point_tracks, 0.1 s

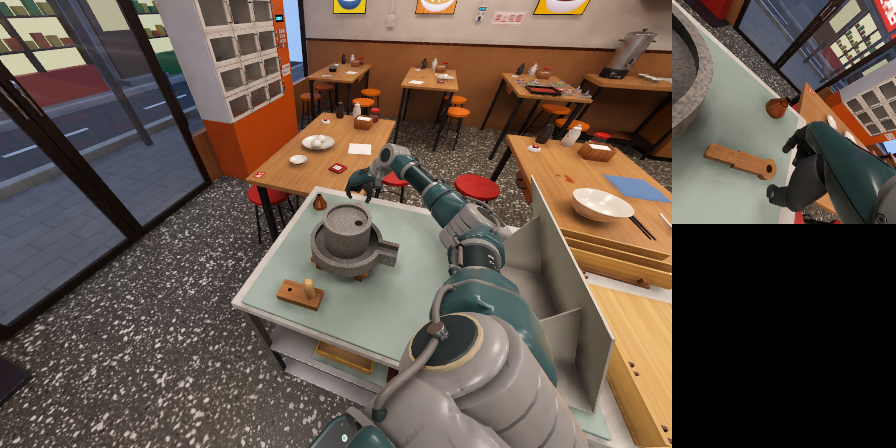R 85 -98 842, 6 62 78, -91 -29 30, 33, tips 15 13 124, 15 80 125, 6 43 74, -10 40 66, -21 39 59. Base. Head -42 44. Camera 1389, 0 -72 -70
0: (358.1, 171.5, 0.748)
1: (364.2, 198.8, 0.834)
2: (350.9, 195.2, 0.850)
3: (0.015, 0.013, 0.124)
4: (0.015, 0.080, 0.125)
5: (0.006, 0.043, 0.074)
6: (-0.010, 0.040, 0.066)
7: (-0.021, 0.039, 0.059)
base: (0.000, 0.000, 0.000)
head: (-0.734, 0.766)

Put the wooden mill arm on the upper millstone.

0: (357.5, 172.1, 0.750)
1: (363.5, 199.3, 0.836)
2: (350.2, 195.9, 0.851)
4: (0.015, 0.079, 0.125)
7: (-0.021, 0.039, 0.060)
